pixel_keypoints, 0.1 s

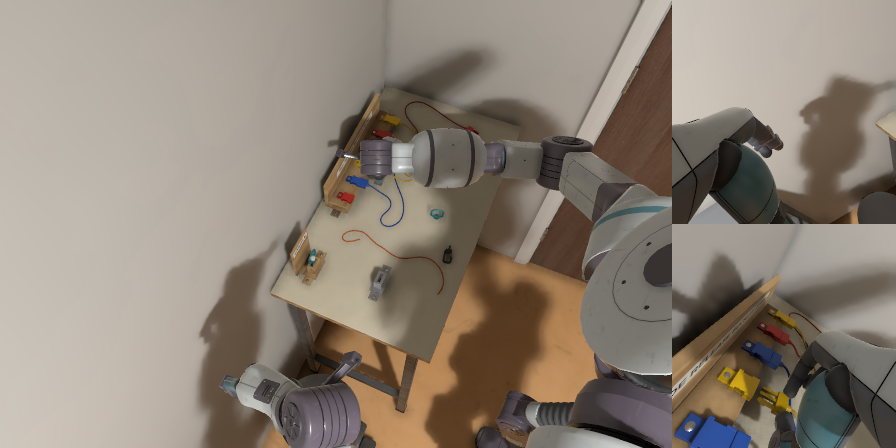R 141 -145 1597, 5 50 87, 45 -79 43, 10, tips 24 36 133, 26 77 135, 9 56 78. L -104 309 983, 5 50 87, 90 36 -26, 119, tips 21 14 152, 30 -130 154, 6 -130 154. Base. Camera 2130, -5 -50 -87

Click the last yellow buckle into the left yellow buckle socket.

R549382501546426502549418499t501509497i502491496m500500500 L429737500 B500500500
